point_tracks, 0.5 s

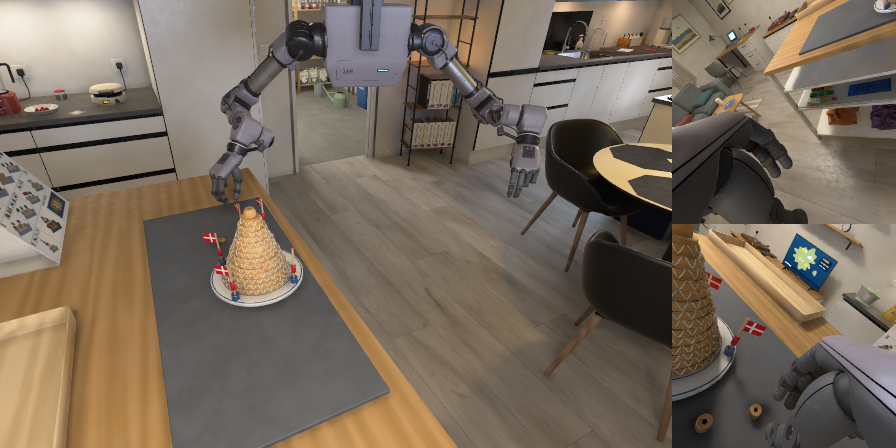R -327 -81 1231, 4 90 43, -65 35 -67, 22, tips 15 29 124, 22 65 125, 5 65 125, -11 40 66, -27 38 59. L 545 -107 1226, -1 85 53, 31 -50 81, 42, tips 15 -19 124, 23 -76 125, 5 -75 125, -11 -40 66, -27 -38 59. Base. Camera 1583, 1 -85 -53
0: (223.3, 159.6, 1.179)
1: (235.0, 195.0, 1.245)
2: (223.9, 199.1, 1.217)
3: (0.015, 0.029, 0.124)
4: (0.022, 0.065, 0.125)
5: (0.005, 0.065, 0.125)
6: (-0.011, 0.040, 0.066)
7: (-0.027, 0.038, 0.059)
10: (521.3, 151.7, 1.162)
11: (510.8, 184.2, 1.251)
12: (511.7, 192.8, 1.201)
13: (0.015, -0.019, 0.124)
14: (0.023, -0.076, 0.125)
15: (0.005, -0.075, 0.125)
16: (-0.011, -0.040, 0.066)
17: (-0.027, -0.038, 0.059)
base: (0.000, 0.000, 0.000)

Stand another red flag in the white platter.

0: (228.0, 155.2, 1.223)
1: (239.7, 190.2, 1.285)
2: (227.9, 193.5, 1.261)
6: (-0.011, 0.040, 0.065)
10: (521.1, 151.8, 1.163)
11: (510.7, 184.3, 1.251)
12: (511.6, 192.8, 1.201)
13: (0.015, -0.018, 0.124)
14: (0.024, -0.076, 0.125)
17: (-0.027, -0.037, 0.058)
